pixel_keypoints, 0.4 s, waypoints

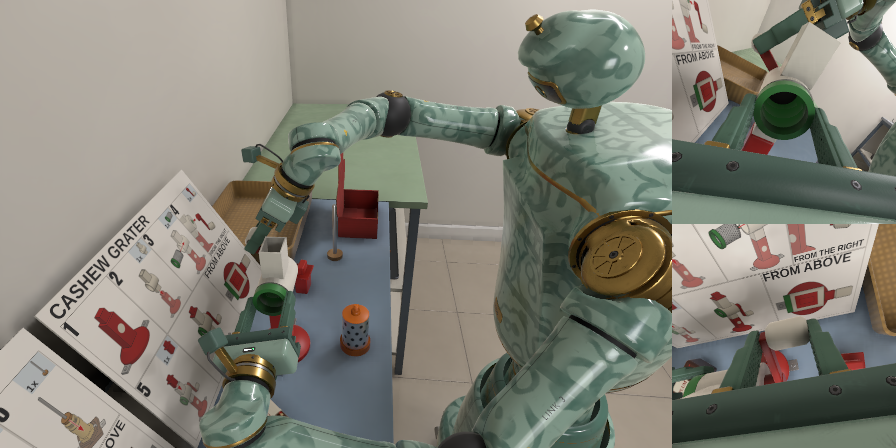R -145 25 754, -53 69 49, 10 -52 85, 47. L -106 128 666, 7 -60 80, 96 -18 -22, 56. Base. Camera 1436, -1 -85 -53

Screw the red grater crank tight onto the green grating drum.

R451447500414538492426502507 L417713501455612501415621499 B500500500
